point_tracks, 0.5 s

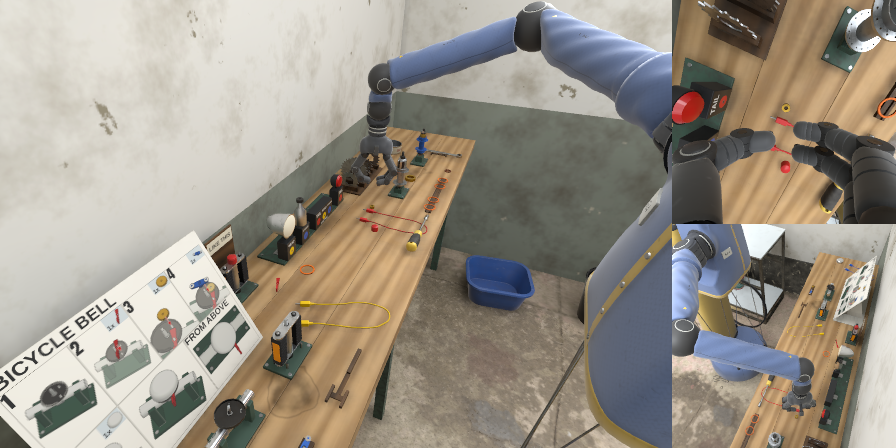R 131 -146 1393, -2 85 53, 100 6 -5, 19, tips 0 -22 159, 15 20 160, -15 20 160. Base. Camera 736, 2 -84 -54
0: (374.8, 149.5, 1.329)
1: (366.7, 181.5, 1.394)
2: (377.8, 182.0, 1.392)
3: (0.000, -0.022, 0.159)
4: (0.015, 0.020, 0.160)
5: (-0.015, 0.020, 0.160)
base: (0.000, 0.000, 0.000)

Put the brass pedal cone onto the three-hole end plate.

0: (374.0, 163.2, 1.356)
1: (365.9, 193.8, 1.421)
2: (376.7, 194.4, 1.419)
base: (0.000, 0.000, -0.001)
